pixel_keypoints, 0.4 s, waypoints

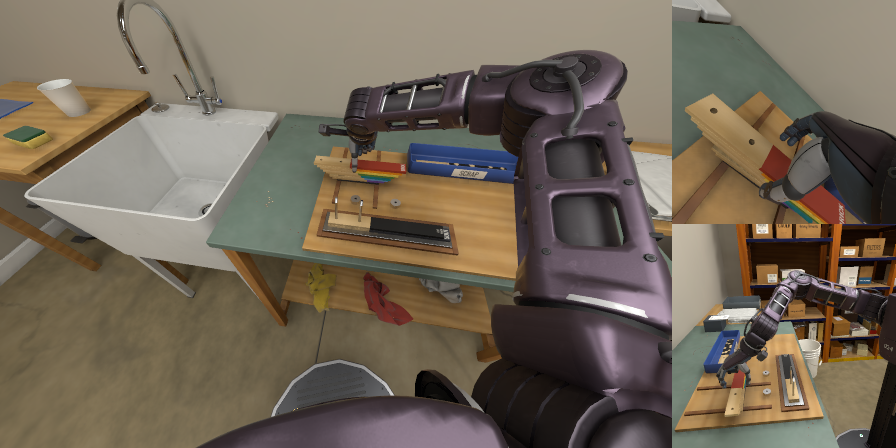R 55 -174 612, 1 62 78, 16 -77 61, 59, tips 13 5 104, 20 76 105, 5 77 105, -9 34 55, -18 33 50. Base. Camera 1305, 0 -62 -79

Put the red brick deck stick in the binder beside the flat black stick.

R522341508517414524519398491t500517500i500483500m500481500r500500499l500500500 B500500500
